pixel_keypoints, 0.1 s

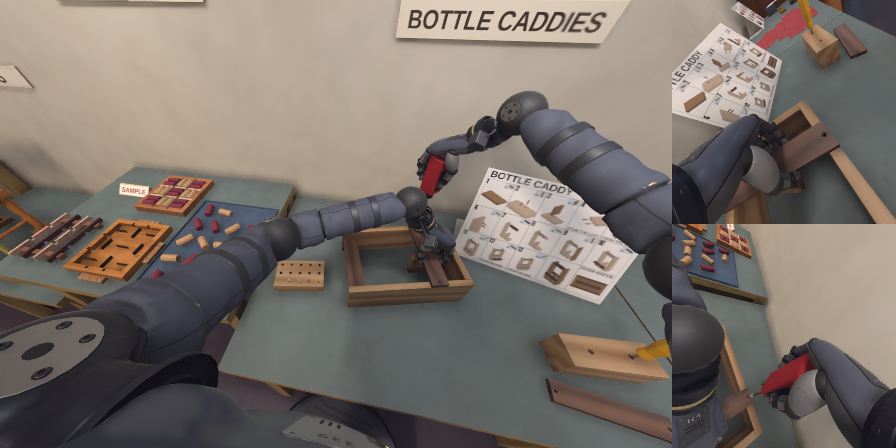R 256 -119 598, -1 68 73, -66 -56 51, 36, tips 15 21 124, 21 73 125, 4 71 125, -12 69 122, -27 68 109. L 273 102 642, -2 74 68, -100 2 -5, 40, tips 15 -19 124, 21 -74 126, 4 -74 126, -13 -74 121, -28 -69 109. Base. Head 20 47. Camera 653, 0 -68 -73

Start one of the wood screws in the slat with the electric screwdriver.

R611367499602438506587426493t501535488i499479494m501488495r501495499l500500500 L608507501586552501601551500t502480496i500510498m500507498r500503499l500500500 B500500500
